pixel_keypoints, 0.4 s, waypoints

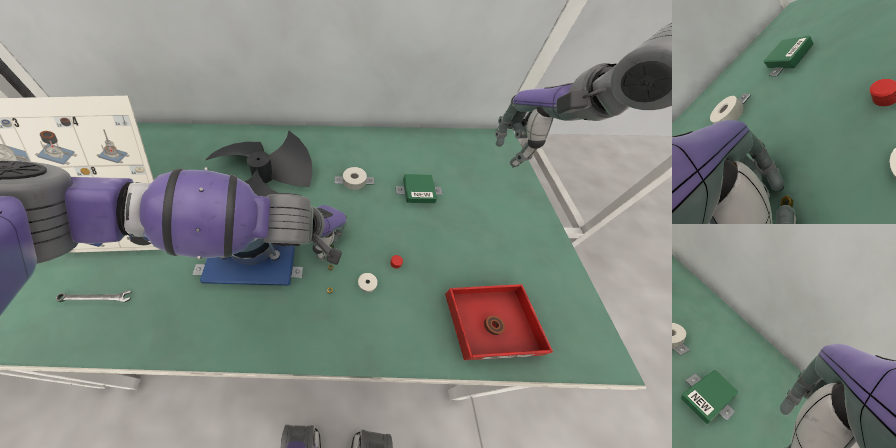R 304 -131 500, 0 57 82, -15 -81 57, 22, tips 15 21 124, 15 73 126, 7 43 74, -10 40 66. L -12 51 623, -3 62 79, -50 67 -55, 8, tips 17 -31 107, 18 -63 107, 6 -44 74, -10 -40 66. Base. Head 4 55. Camera 537, 0 -57 -82

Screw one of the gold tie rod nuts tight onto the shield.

R712287499t500500500i500499500m500501499r500500500 L494481501491539504496529497t500497500i501508500m500500500r500500500 B500500500
